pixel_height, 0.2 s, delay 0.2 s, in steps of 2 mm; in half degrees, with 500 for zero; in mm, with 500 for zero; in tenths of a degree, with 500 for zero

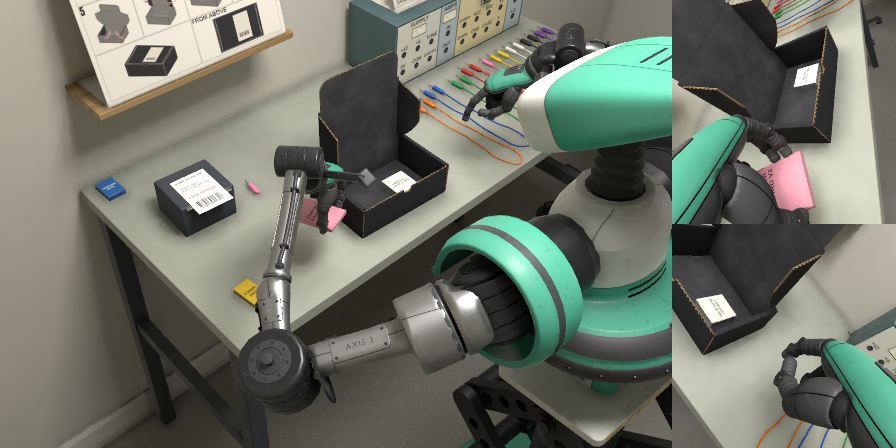R 328 878 1243, 0 100 0, -89 0 45, 0, tips 33 78 94, 29 109 121, 5 40 64, -10 37 59, -22 37 54. L -13 895 982, 0 100 0, -28 0 -96, 54, tips 14 -11 124, 23 -79 125, 6 -82 125, -10 -42 56, -22 -41 51. Base. Camera 1862, 0 68 73, 100 0 0

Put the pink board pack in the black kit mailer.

R495120491500500500500t500500500i500500500m500501500r500500500l500500501 L328212483500500500485t500487499i499508499m500506499r499500500l500500500 B485499502
